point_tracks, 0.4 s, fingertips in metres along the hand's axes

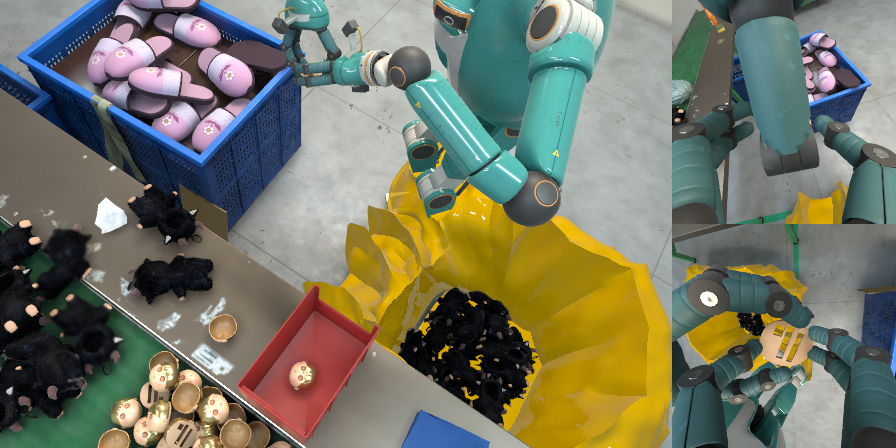R -43 -305 1047, 9 71 70, -81 -36 47, 45, tips 0 -30 144, 12 32 146, -12 31 146. L -43 -305 1044, -70 -20 68, 70 -40 59, 62, tips 0 41 145, 12 -39 146, -12 -39 146. Camera 1824, 6 -48 -87
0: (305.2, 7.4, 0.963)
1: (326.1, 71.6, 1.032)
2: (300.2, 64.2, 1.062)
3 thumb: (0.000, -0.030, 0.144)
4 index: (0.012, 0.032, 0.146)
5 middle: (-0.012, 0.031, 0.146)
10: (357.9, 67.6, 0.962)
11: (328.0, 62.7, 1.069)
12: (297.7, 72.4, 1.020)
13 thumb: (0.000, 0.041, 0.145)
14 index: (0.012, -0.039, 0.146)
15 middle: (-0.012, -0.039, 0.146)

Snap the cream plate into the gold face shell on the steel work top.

0: (304.1, 6.3, 0.965)
1: (322.1, 69.7, 1.037)
2: (302.3, 64.1, 1.060)
3 thumb: (0.000, 0.009, 0.126)
4 index: (0.012, -0.003, 0.134)
5 middle: (-0.012, -0.003, 0.133)
10: (356.1, 67.3, 0.962)
11: (327.3, 62.7, 1.068)
12: (298.7, 71.8, 1.026)
13 thumb: (0.000, 0.036, 0.145)
14 index: (0.012, -0.035, 0.146)
15 middle: (-0.012, -0.035, 0.146)
